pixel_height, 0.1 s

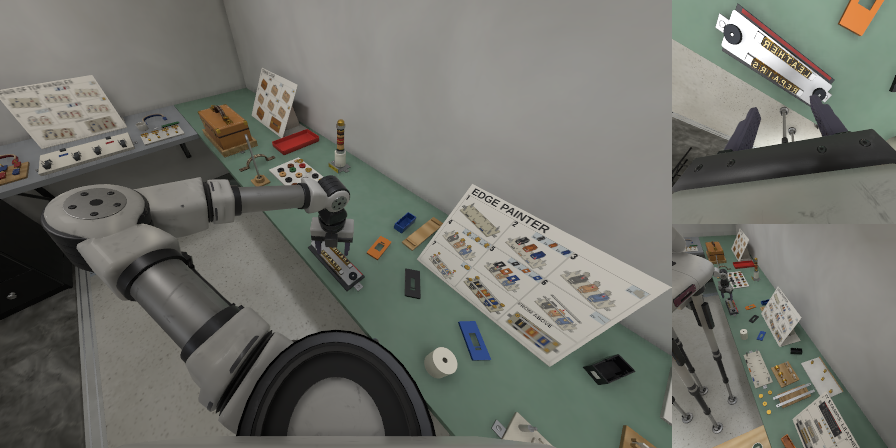R -10 557 383, 0 100 1, 100 0 -7, 70. Base. Head 0 49. Camera 684, 0 75 66, 100 0 0

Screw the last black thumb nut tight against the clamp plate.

R333251131499500500500 E500500
